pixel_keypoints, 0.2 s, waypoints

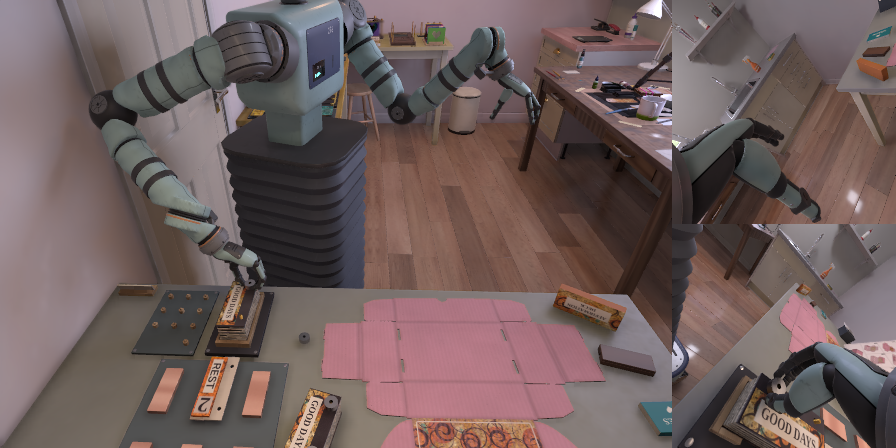R -190 130 914, 3 82 56, 98 9 -19, 18, tips 13 24 104, 20 55 105, 5 54 105. L 467 -280 1100, 3 82 57, -92 -21 34, 81, tips 13 10 103, 18 -89 104, 3 -90 105. Base. Camera 1519, -3 -82 -57

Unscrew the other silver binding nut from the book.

R405521500406587496420586504t500502499i500497500m500498500 L685271500654338500695344500
